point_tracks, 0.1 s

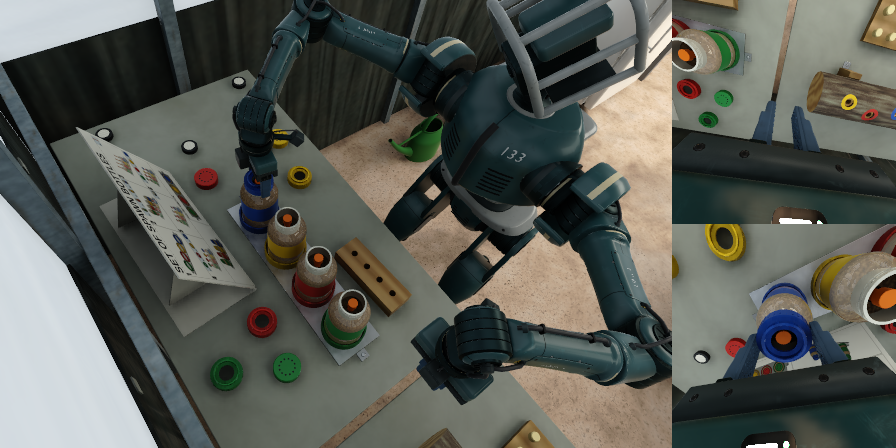R -177 -102 1014, -12 51 86, 44 80 -41, 66. L 154 245 714, -12 52 85, 59 72 -36, 23. Base. Camera 996, 12 -52 -85
0: (256.4, 144.8, 0.911)
1: (251.7, 165.1, 1.032)
2: (265.2, 193.3, 0.996)
10: (455.9, 354.4, 0.612)
11: (438.8, 385.0, 0.706)
12: (421.1, 362.7, 0.721)
base: (0.000, 0.000, 0.000)

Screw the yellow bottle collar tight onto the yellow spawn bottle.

0: (256.4, 145.1, 0.912)
1: (253.4, 167.7, 1.030)
2: (263.5, 191.1, 1.000)
10: (455.9, 354.6, 0.612)
11: (438.8, 385.1, 0.706)
12: (421.1, 362.9, 0.721)
